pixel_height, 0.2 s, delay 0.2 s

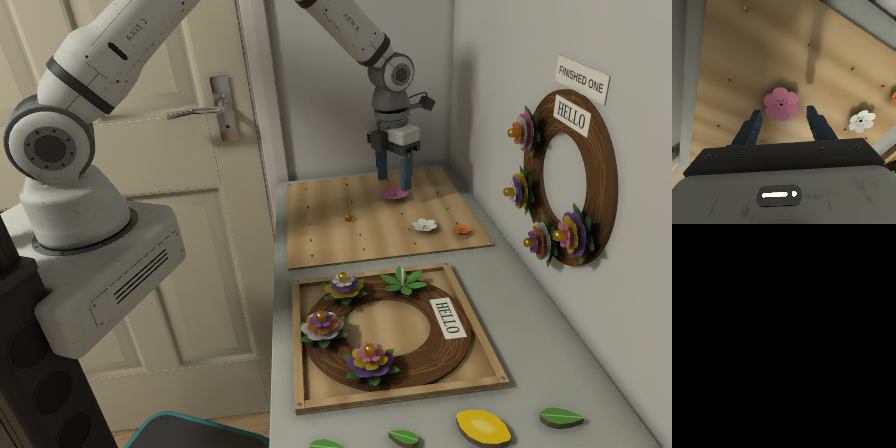R 86 452 964, 1 100 -1, 57 -1 -82, 64. Base. Camera 499, -4 50 87, 100 8 0

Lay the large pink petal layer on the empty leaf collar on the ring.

R393181039501500500500 B500500500
